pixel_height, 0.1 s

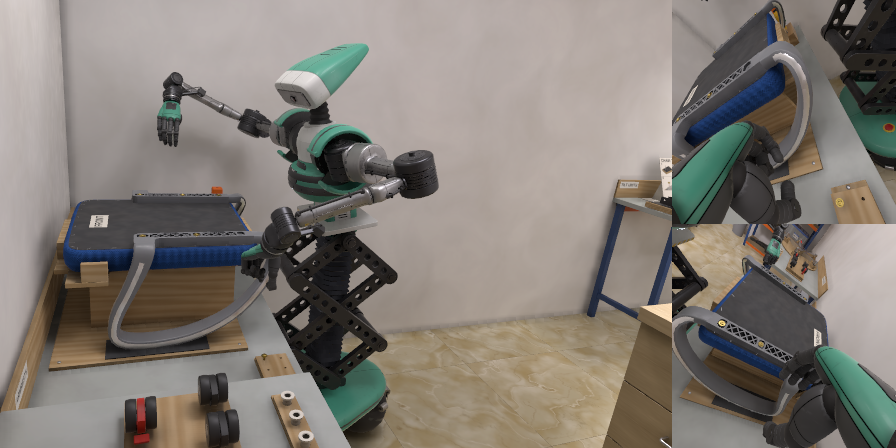R -542 319 1829, 1 100 0, 20 0 -98, 56, tips 15 12 124, 21 82 125, 4 82 125, -13 83 121, -28 84 110. L -123 538 1160, -1 100 1, 57 1 -82, 13, tips 17 -27 107, 17 -67 108, 7 -43 74, -10 -40 66, -22 -39 60. Base. Camera 739, 3 30 95, 99 -10 0

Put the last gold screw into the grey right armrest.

R174140419500500500501t500500500m500500500r500500500l500500500 L264308146t500501500m500500500r500500500l501500499 B500500500
